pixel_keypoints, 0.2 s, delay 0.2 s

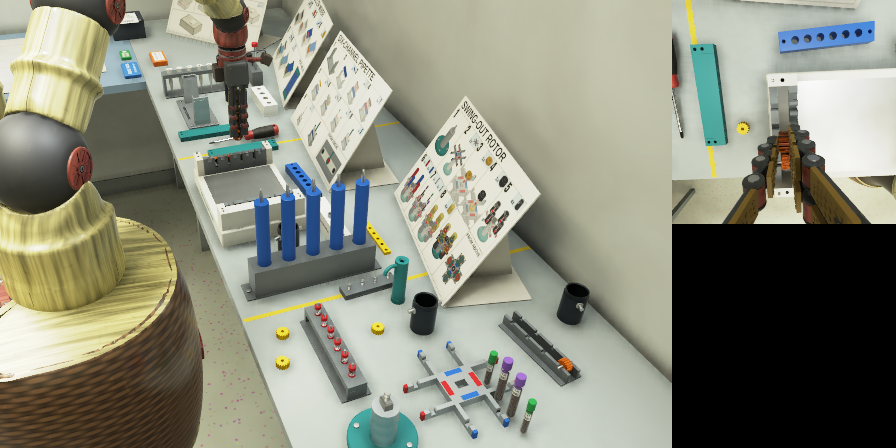R -243 -239 1567, -2 82 58, 38 54 -75, 11. Base. Camera 886, 3 -81 -59

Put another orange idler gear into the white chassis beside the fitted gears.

R398288501401353500403359503 B500500500
